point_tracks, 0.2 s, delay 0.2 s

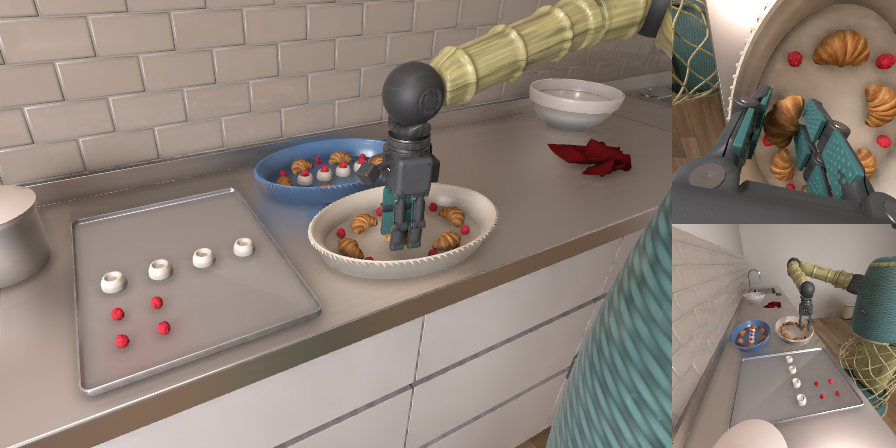R 109 12 756, 0 85 53, -21 -52 83, 36. Base. Camera 475, 1 -85 -53
0: (405.5, 164.9, 0.692)
1: (405.4, 239.4, 0.733)
2: (394.3, 221.5, 0.779)
base: (0.000, 0.000, 0.000)

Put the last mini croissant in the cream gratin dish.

0: (402.8, 188.0, 0.713)
1: (402.9, 259.3, 0.754)
2: (392.2, 240.7, 0.800)
